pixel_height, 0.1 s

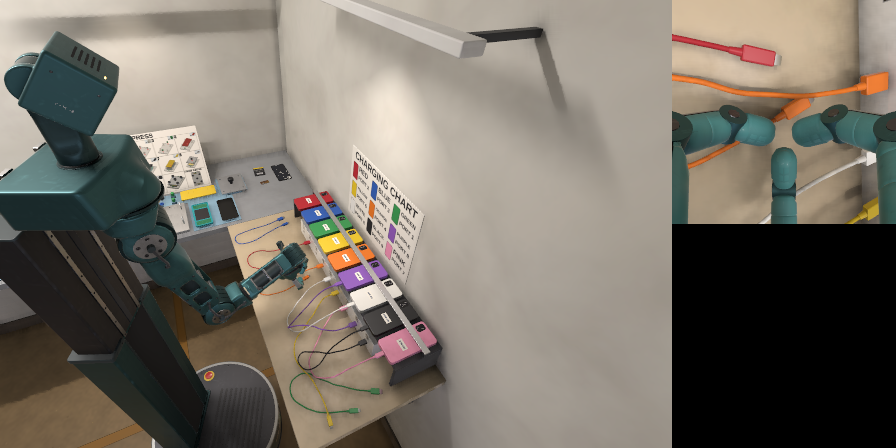R -105 981 797, 30 89 35, 94 -23 -24, 15, tips 0 -16 137, 13 8 136, -14 8 136. Base. Camera 1016, 2 67 75, 100 -3 0

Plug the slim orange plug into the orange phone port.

R299275033499499500501t500499499i500500500m500500500 B500500500
